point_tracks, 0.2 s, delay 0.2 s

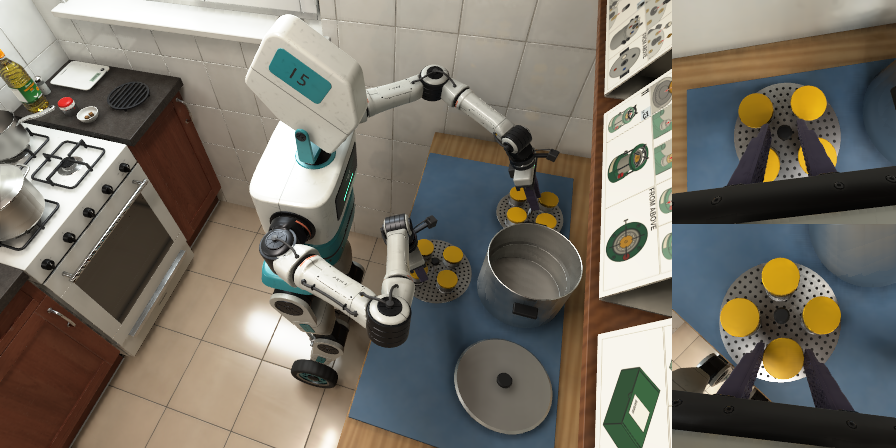R 246 130 1362, 35 47 81, 27 77 -57, 58. L 620 -73 1431, 47 62 63, -33 78 -53, 39. Base. Camera 1273, -8 -58 -81
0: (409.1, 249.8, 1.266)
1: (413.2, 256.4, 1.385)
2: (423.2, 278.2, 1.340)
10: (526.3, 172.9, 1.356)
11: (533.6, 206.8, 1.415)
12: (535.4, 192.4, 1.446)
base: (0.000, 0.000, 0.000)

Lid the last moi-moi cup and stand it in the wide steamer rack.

0: (408.8, 252.8, 1.276)
1: (413.6, 260.2, 1.392)
2: (422.3, 279.2, 1.354)
10: (524.3, 178.2, 1.375)
11: (531.5, 211.4, 1.435)
12: (533.3, 197.1, 1.466)
